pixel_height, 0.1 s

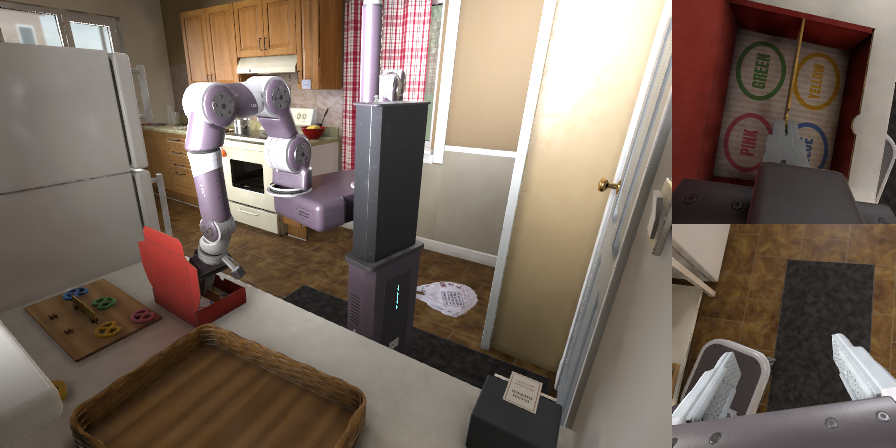R 108 438 1484, -50 85 17, 31 0 95, 94. L -356 509 846, -35 90 25, 59 0 81, 1. Base. Camera 566, 0 36 93, 100 -1 0

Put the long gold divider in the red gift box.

R359196128 L204293037500500500499 B500500500
